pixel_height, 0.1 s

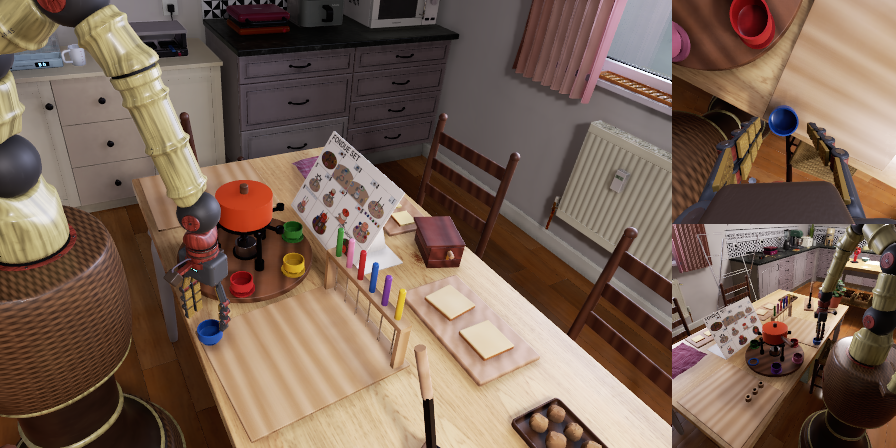R -222 838 814, 0 100 1, 86 1 -51, 74. Base. Camera 927, 4 57 82, 100 -7 0

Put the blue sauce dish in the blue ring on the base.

R208316082499500500500 B500500500
